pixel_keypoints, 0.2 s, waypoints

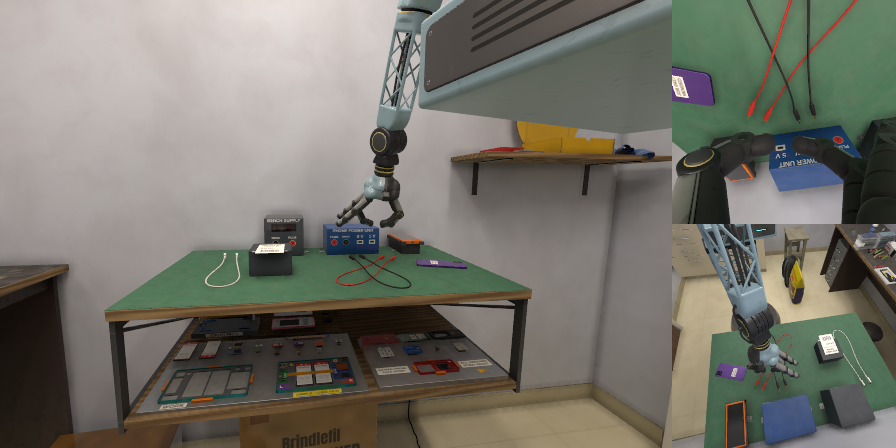R 134 5 1008, -7 90 44, -100 -9 3, 20, tips 0 -23 158, 30 122 159, 0 20 160, -30 122 159. Camera 1076, 1 -99 -12

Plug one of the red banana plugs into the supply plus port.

R544471521548522516533519523t500500500i500503497m500501500r500503497
